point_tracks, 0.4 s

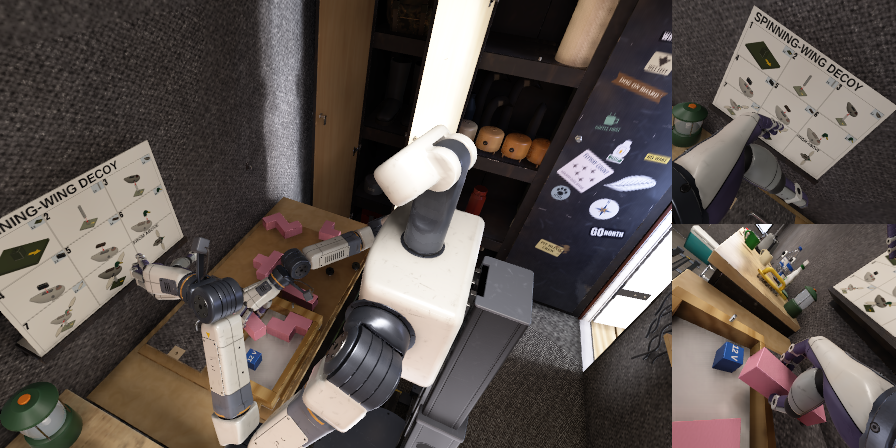R -261 287 1130, -43 75 50, -64 13 -75, 38, tips 15 18 124, 24 70 125, 6 71 125, -10 43 56, -22 42 51. L -371 72 835, -28 -33 90, 96 -10 26, 96, tips 15 12 123, 21 -106 124, 4 -106 125, -13 -107 122, -28 -104 102. Base. Camera 1841, 7 -76 -65
0: (261.5, 292.2, 1.071)
1: (255.8, 315.6, 1.152)
2: (240.1, 321.7, 1.109)
3: (0.015, 0.018, 0.124)
4: (0.024, 0.070, 0.125)
5: (0.006, 0.071, 0.125)
6: (-0.010, 0.043, 0.056)
7: (-0.022, 0.042, 0.051)
10: (159.6, 280.8, 0.726)
11: (195.1, 252.5, 0.850)
12: (138.8, 258.9, 0.820)
13: (0.015, 0.012, 0.123)
14: (0.021, -0.106, 0.124)
15: (0.004, -0.106, 0.125)
16: (-0.013, -0.107, 0.122)
17: (-0.028, -0.104, 0.102)
base: (0.000, 0.000, 0.000)

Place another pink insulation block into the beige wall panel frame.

0: (266.1, 318.1, 1.010)
1: (257.8, 345.1, 1.078)
2: (248.8, 353.5, 1.040)
3: (0.016, 0.035, 0.121)
4: (0.023, 0.063, 0.124)
5: (0.006, 0.063, 0.123)
10: (159.6, 280.9, 0.726)
11: (195.1, 252.5, 0.849)
12: (138.8, 259.0, 0.819)
